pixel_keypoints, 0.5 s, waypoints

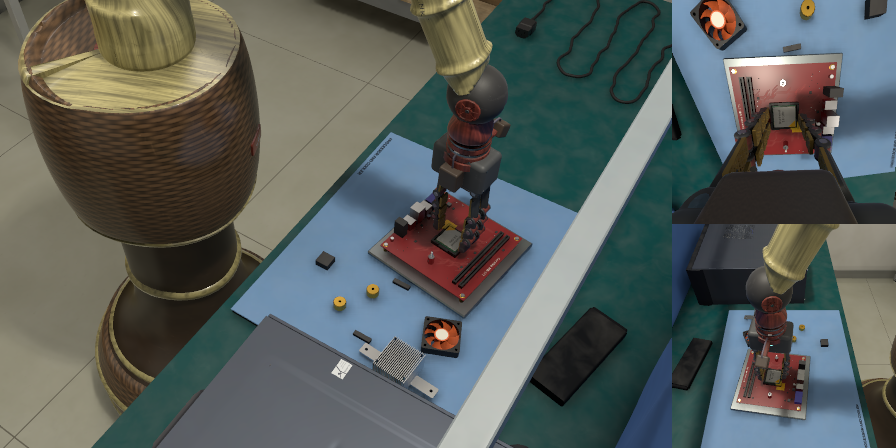R 194 6 1216, 1 66 75, -75 -50 44, 47. Camera 997, 0 -65 -76

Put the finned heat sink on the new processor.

R613448432635537443575520433
